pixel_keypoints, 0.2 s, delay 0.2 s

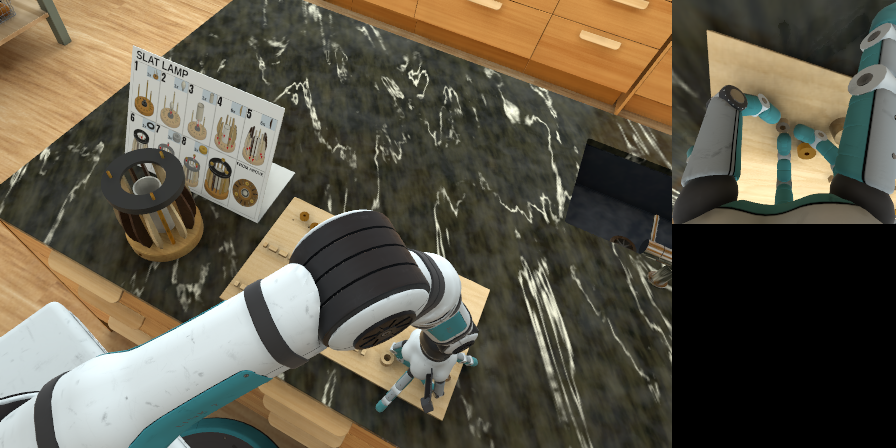R 174 308 948, -7 55 83, -42 -77 48, 24, tips 0 -20 132, 111 -36 131, 12 16 132, -11 16 132, -113 -37 129. Base. Camera 954, 7 -55 -83

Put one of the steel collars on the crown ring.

R594688501584726503576703498t500505501i502500498m497497500r503496501l500500500 B500500500
